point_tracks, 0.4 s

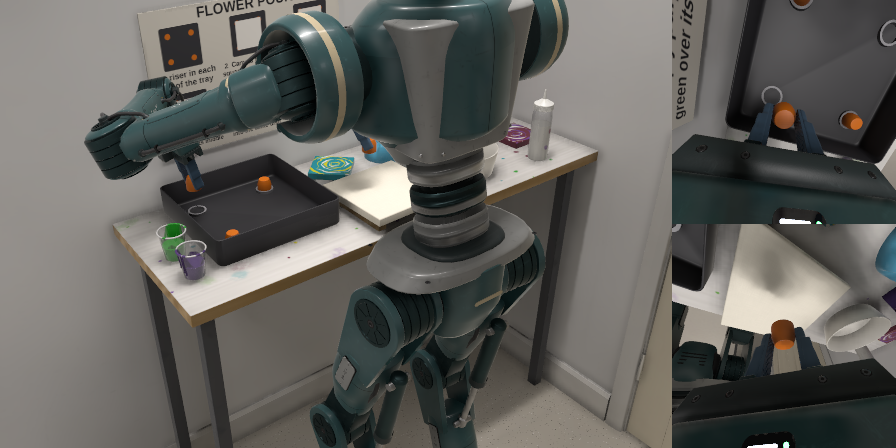R 70 -180 1508, 46 80 38, 20 -51 84, 31. L -304 -93 1486, 21 76 62, 64 37 -68, 31. Base. Camera 758, -3 -86 -51
0: (341.7, 90.8, 1.463)
1: (365.5, 144.3, 1.487)
2: (369.2, 134.6, 1.529)
10: (172.1, 131.6, 1.412)
11: (198.0, 183.1, 1.469)
12: (186.1, 175.2, 1.503)
base: (0.000, 0.000, 0.000)

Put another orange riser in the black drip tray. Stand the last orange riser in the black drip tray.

0: (293.6, 110.7, 1.441)
1: (316.8, 165.2, 1.463)
2: (323.7, 156.0, 1.501)
10: (167.4, 133.0, 1.426)
11: (192.7, 182.7, 1.488)
12: (180.7, 176.1, 1.517)
